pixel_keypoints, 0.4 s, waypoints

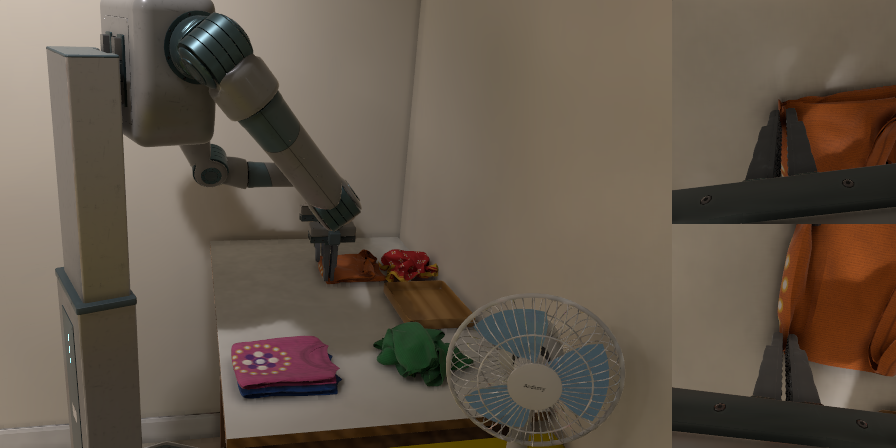R -22 151 1883, -8 91 41, 98 -2 21, 5. L -48 105 2017, -1 99 15, 98 -2 21, 7. Base. Camera 1539, 5 -95 -32

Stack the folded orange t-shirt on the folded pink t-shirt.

R492519497485574498491573497 L480490498483546497477547498 B500500500
